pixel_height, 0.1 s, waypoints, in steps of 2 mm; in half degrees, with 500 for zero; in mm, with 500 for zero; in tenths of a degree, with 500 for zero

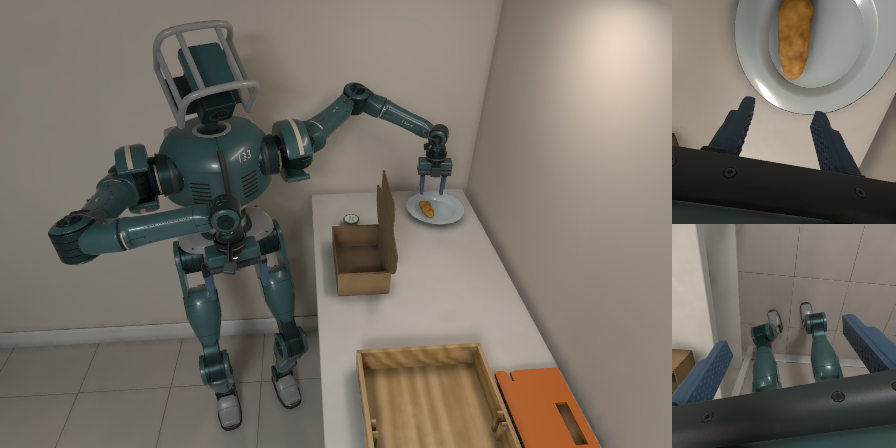R -226 754 770, 0 100 0, -93 0 -38, 110. L 335 881 1379, 0 100 -4, 100 -1 -8, 56. Base. Camera 1825, 0 60 80, 100 0 0

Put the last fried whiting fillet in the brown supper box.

R238286535 L430195452503486501500 B500500500
